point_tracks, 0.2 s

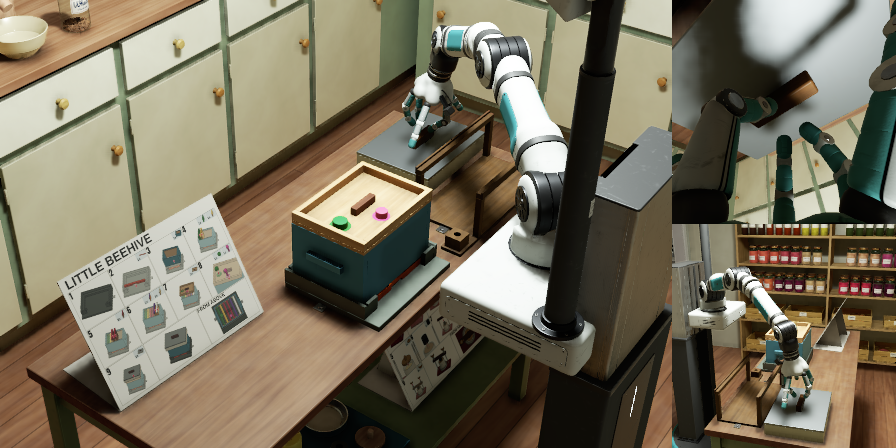R 221 -257 2747, -19 70 68, -78 -53 33, 34, tips 0 -25 146, 113 -37 129, 15 20 146, -14 20 146, -113 -36 129. Base. Camera 1488, 0 -81 -58
0: (434.4, 84.0, 2.665)
1: (430.9, 126.9, 2.739)
2: (413.6, 116.2, 2.756)
3: (0.000, -0.025, 0.146)
4: (0.113, -0.037, 0.129)
5: (0.015, 0.020, 0.146)
6: (-0.014, 0.020, 0.146)
7: (-0.113, -0.036, 0.129)
base: (0.000, 0.000, 0.000)

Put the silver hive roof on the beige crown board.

0: (434.3, 84.7, 2.667)
1: (430.8, 127.5, 2.740)
2: (413.6, 116.9, 2.758)
4: (0.112, -0.036, 0.129)
5: (0.014, 0.020, 0.146)
6: (-0.015, 0.020, 0.146)
